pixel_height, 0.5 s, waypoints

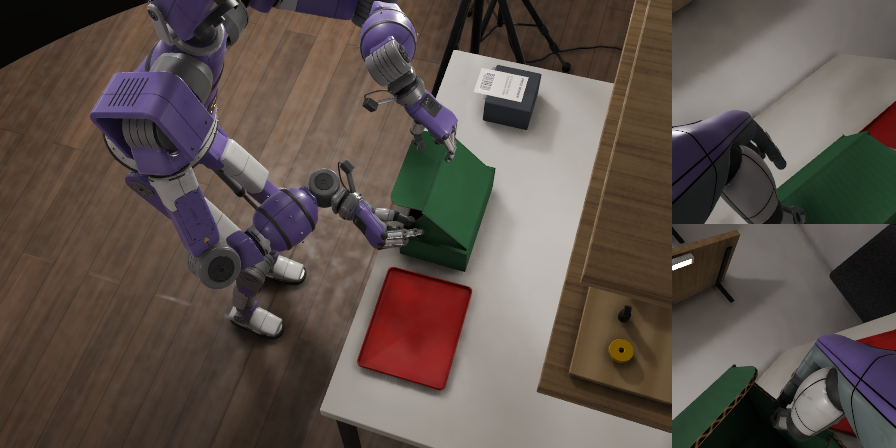R 40 1533 842, 97 24 1, 3 -11 -99, 0, tips 16 38 124, 17 52 126, 6 45 62, -10 43 55. L 82 1424 964, 2 99 -10, -86 7 50, 29, tips 15 -16 124, 15 -77 125, 7 -43 74, -10 -40 66. Base. Camera 1654, -8 87 49, 100 9 0

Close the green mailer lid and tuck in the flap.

R417229120500499500501t496513495i503482493m500500500r500500500 L431173191511510502500t500500500i500500500m500500499r500499499 B500500500
